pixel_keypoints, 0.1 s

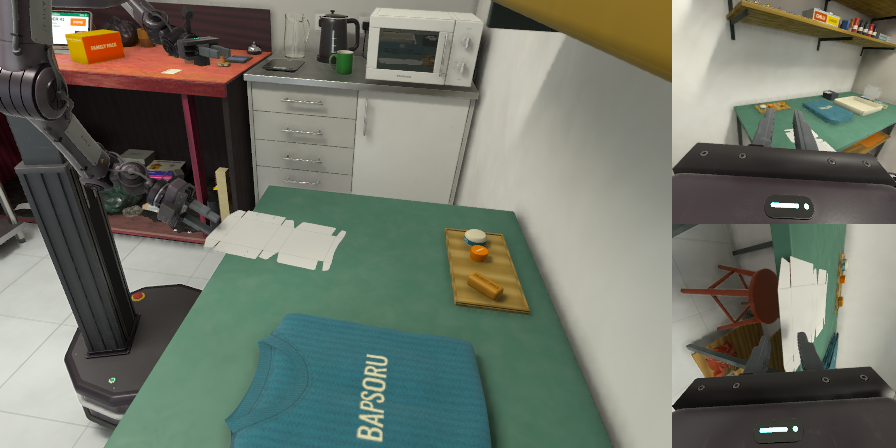R -305 0 1019, 84 52 12, 49 -67 -55, 35. L -308 -458 1120, 77 37 -52, -64 39 -67, 24. Base. Camera 568, 4 -84 -53

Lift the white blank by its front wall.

R339456510376507505384486504 L359235501 B500500500
